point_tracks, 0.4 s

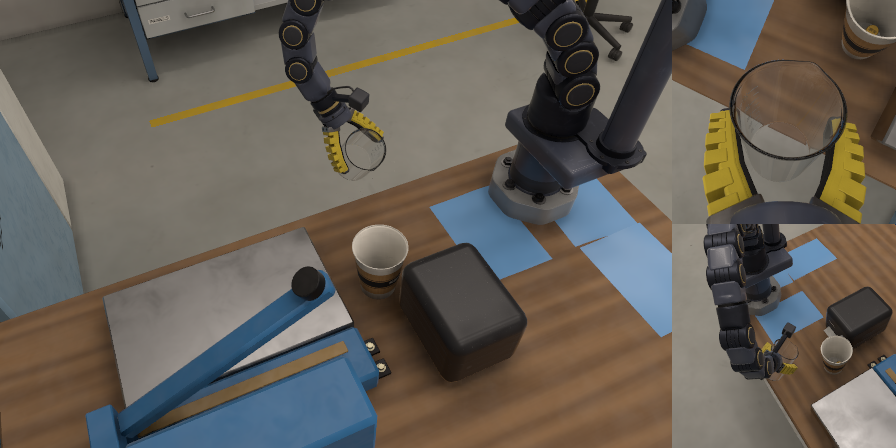R 38 -125 982, 53 72 45, -71 67 -23, 62. Camera 1597, -2 -64 -77
0: (319.2, 92.1, 0.929)
1: (374.0, 134.5, 0.992)
2: (340.6, 165.2, 0.973)

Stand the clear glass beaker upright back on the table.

0: (320.1, 99.7, 0.982)
1: (374.8, 143.9, 1.016)
2: (350.9, 165.6, 0.994)
